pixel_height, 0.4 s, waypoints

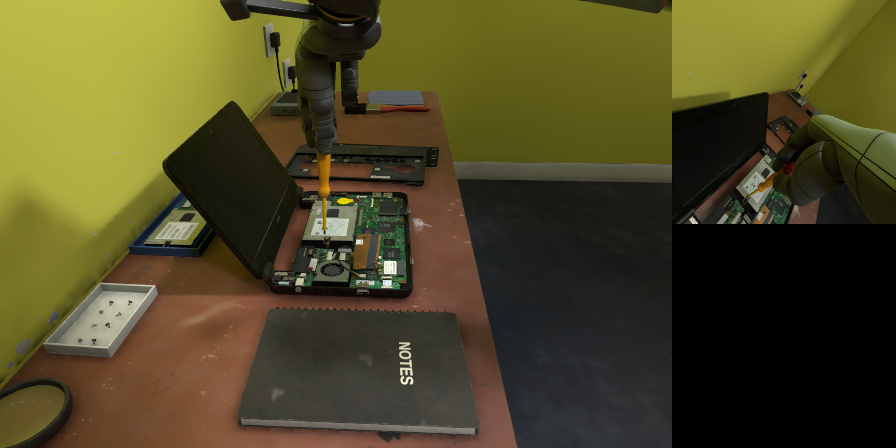R -24 191 564, -1 100 8, -12 -8 99, 3, tips 19 45 148, 31 65 149, 8 69 150, -14 52 67. Camera 359, -2 49 87, 100 4 0

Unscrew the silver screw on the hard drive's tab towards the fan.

R320136168499554499497t502516495i498493498m500491496r500500500
